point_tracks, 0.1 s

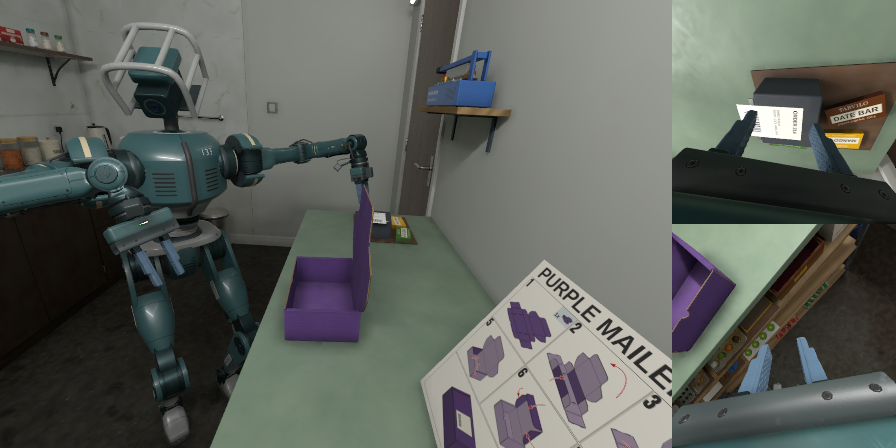R -331 99 605, 40 90 16, -59 39 -71, 34. L 108 -97 1178, 16 97 20, 35 -24 91, 68. Base. Camera 469, 5 -93 -36
0: (135.8, 218.1, 0.586)
1: (179.6, 266.8, 0.624)
2: (152.7, 280.6, 0.586)
10: (358.8, 166.0, 1.155)
11: (366.2, 195.7, 1.218)
12: (360.0, 199.5, 1.138)
base: (0.000, 0.000, 0.000)

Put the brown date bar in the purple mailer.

0: (135.9, 218.2, 0.586)
1: (179.7, 266.8, 0.624)
2: (152.8, 280.7, 0.586)
10: (361.7, 166.6, 1.176)
11: (364.8, 196.3, 1.243)
12: (366.8, 199.0, 1.156)
